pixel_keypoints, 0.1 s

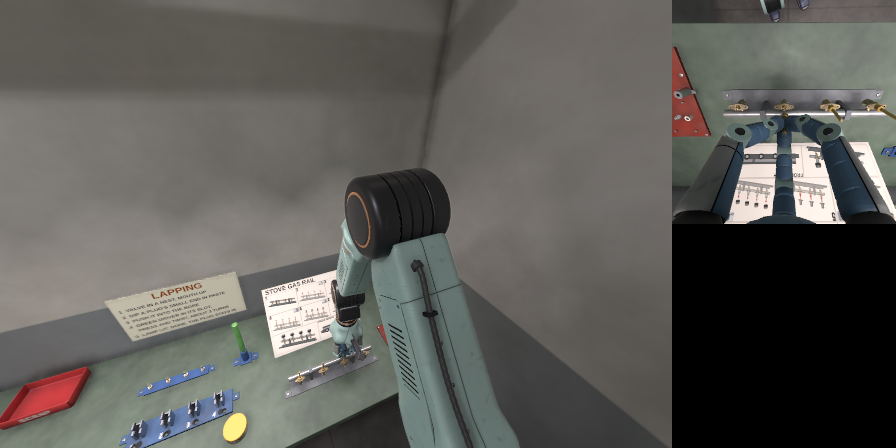R 29 392 696, 0 87 49, -99 -8 14, 0, tips 0 -8 147, 7 4 146, -7 4 147. Base. Camera 800, 0 -87 -49

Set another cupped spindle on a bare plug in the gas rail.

R509649501511686502506686500t500507497i493496496m509495495
